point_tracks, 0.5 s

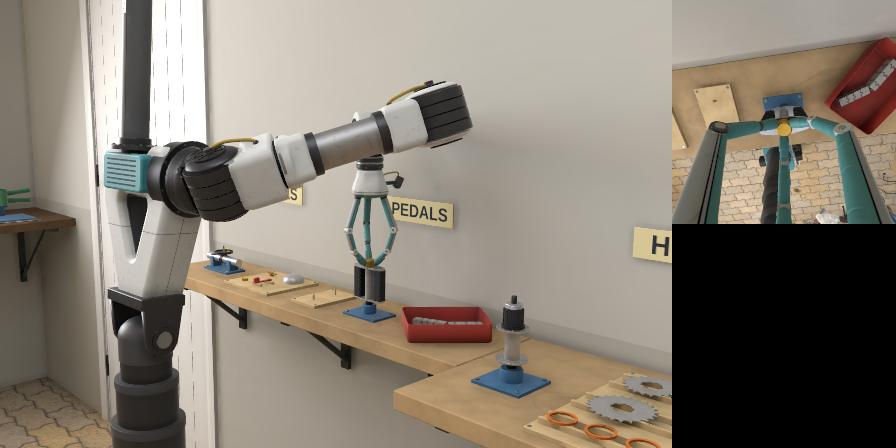R 75 80 1635, 0 99 16, 8 16 -98, 18, tips 0 -15 197, 14 8 198, -13 8 198. Camera 469, 0 -99 -16
0: (368.8, 205.8, 1.616)
1: (367.6, 257.2, 1.654)
2: (369.7, 260.8, 1.616)
3: (0.000, -0.015, 0.197)
4: (0.014, 0.008, 0.198)
5: (-0.013, 0.008, 0.198)

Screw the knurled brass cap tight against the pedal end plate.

0: (368.9, 205.4, 1.616)
1: (380.1, 257.4, 1.648)
2: (356.6, 259.9, 1.621)
3: (0.000, 0.015, 0.184)
4: (-0.030, -0.014, 0.174)
5: (0.025, -0.017, 0.176)
